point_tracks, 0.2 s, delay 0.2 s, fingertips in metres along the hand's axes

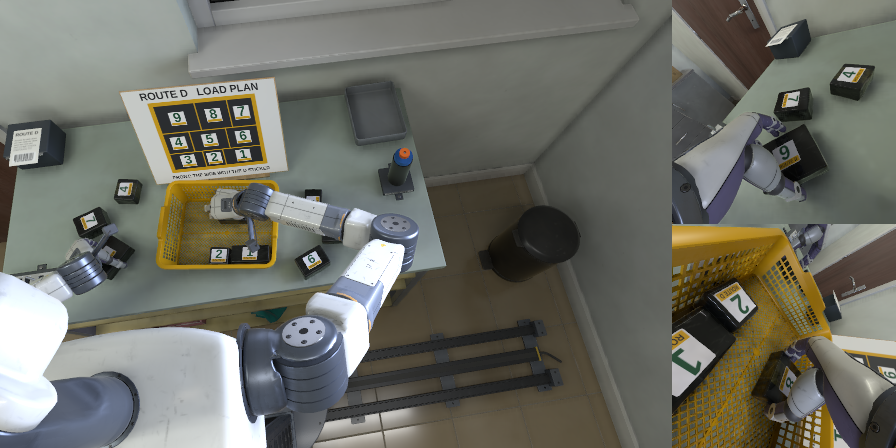R -284 -33 1107, -1 0 100, -100 1 -1, 73, tips 15 3 124, 24 91 125, 6 91 125, -10 43 56, -22 42 50. L -604 83 1055, 7 21 98, 87 46 -16, 90, tips 15 6 124, 24 -99 125, 6 -99 125, -10 -40 66, -22 -39 59. Base. Camera 1052, 1 -36 -93
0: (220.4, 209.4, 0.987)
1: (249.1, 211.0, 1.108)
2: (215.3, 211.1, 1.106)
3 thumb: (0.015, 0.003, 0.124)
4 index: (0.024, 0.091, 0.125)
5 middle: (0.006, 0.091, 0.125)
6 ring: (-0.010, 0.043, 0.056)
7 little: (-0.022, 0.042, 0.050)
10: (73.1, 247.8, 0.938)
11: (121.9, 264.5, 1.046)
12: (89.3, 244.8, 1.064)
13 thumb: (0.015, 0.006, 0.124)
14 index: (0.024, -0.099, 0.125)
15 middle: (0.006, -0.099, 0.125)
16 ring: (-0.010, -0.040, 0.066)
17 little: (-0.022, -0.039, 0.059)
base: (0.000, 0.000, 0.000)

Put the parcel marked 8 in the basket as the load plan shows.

0: (220.4, 208.6, 0.985)
1: (249.9, 210.4, 1.106)
2: (214.4, 210.6, 1.104)
3 thumb: (0.015, 0.000, 0.124)
4 index: (0.024, 0.094, 0.126)
5 middle: (0.006, 0.094, 0.126)
6 ring: (-0.010, 0.043, 0.055)
7 little: (-0.021, 0.042, 0.051)
10: (73.8, 248.1, 0.940)
11: (120.4, 263.5, 1.050)
12: (92.0, 246.3, 1.065)
13 thumb: (0.015, -0.002, 0.125)
14 index: (0.024, -0.091, 0.126)
15 middle: (0.006, -0.090, 0.125)
17 little: (-0.021, -0.039, 0.059)
